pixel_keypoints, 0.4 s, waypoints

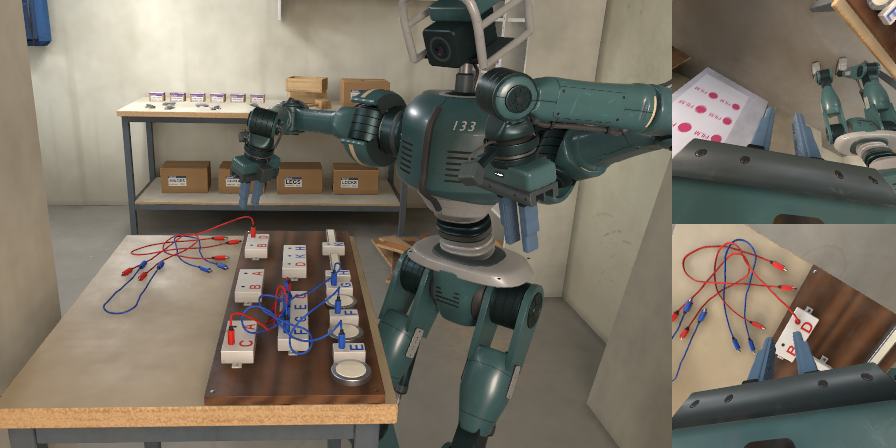R -210 -54 1509, -23 84 49, 70 -21 68, 26. L 260 20 877, 21 89 41, -43 -29 86, 26. Base. Camera 1432, 3 -95 -31

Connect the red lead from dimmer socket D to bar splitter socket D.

R397382505394460486406453491 L674403500672514500694529500 B500500500
